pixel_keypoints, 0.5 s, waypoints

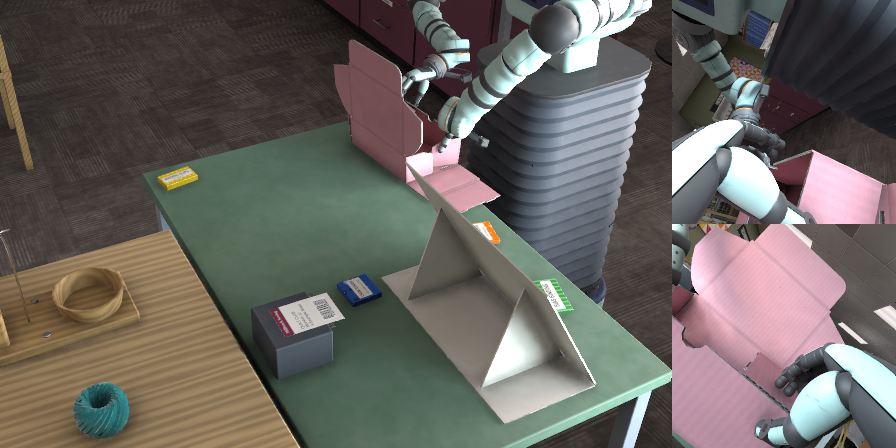R 174 -301 2142, -41 90 14, -69 -21 -69, 35, tips 12 16 105, 18 63 105, 4 63 104. L 259 -215 2024, -21 50 84, -23 81 -54, 81, tips 12 9 104, 18 -88 105, 4 -88 105. Base. Camera 1901, 0 -81 -59

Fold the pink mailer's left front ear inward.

R586259502572329501559321504t500501500i500499500m499496502 L618304522602382507605348514t500496502i500503501m500504500 B500500500
